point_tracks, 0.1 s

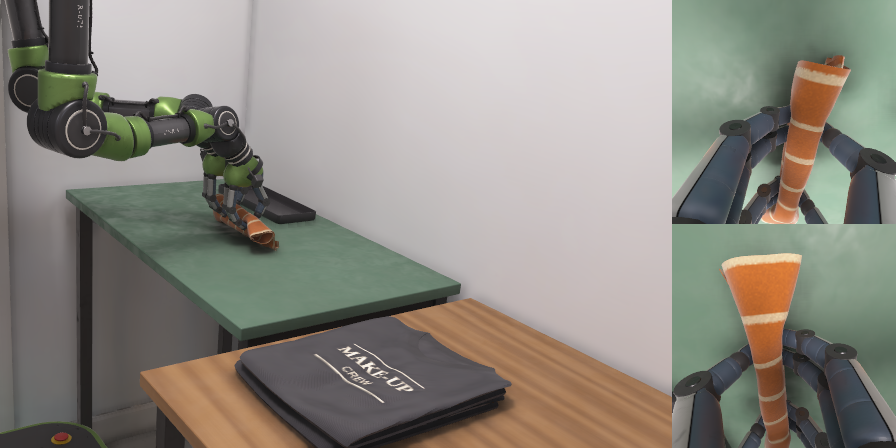R -209 -3 1639, -7 95 30, -81 12 -57, 12, tips 0 -29 144, 12 1 145, -12 -2 146. L -269 -32 1718, -7 95 30, 81 -12 57, 12, tips 0 33 144, 12 5 144, -12 4 145. Base. Camera 534, 10 -95 -28
0: (242.9, 169.1, 1.603)
1: (247.4, 220.7, 1.648)
2: (234.7, 222.4, 1.630)
3: (0.000, -0.029, 0.144)
4: (0.012, 0.001, 0.145)
5: (-0.012, -0.002, 0.146)
10: (221.2, 159.0, 1.682)
11: (226.0, 208.4, 1.727)
12: (213.8, 209.9, 1.709)
13: (0.000, 0.033, 0.144)
14: (0.012, 0.005, 0.144)
15: (-0.012, 0.004, 0.145)
base: (0.000, 0.000, 0.000)

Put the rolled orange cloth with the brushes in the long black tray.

0: (242.1, 147.3, 1.603)
1: (247.5, 199.0, 1.649)
2: (239.6, 200.5, 1.638)
3: (0.000, -0.023, 0.143)
4: (0.012, -0.003, 0.143)
5: (-0.012, -0.008, 0.143)
10: (219.8, 137.8, 1.681)
11: (225.6, 187.3, 1.728)
12: (217.9, 188.6, 1.717)
13: (0.000, 0.027, 0.143)
14: (0.012, 0.007, 0.143)
15: (-0.012, 0.008, 0.143)
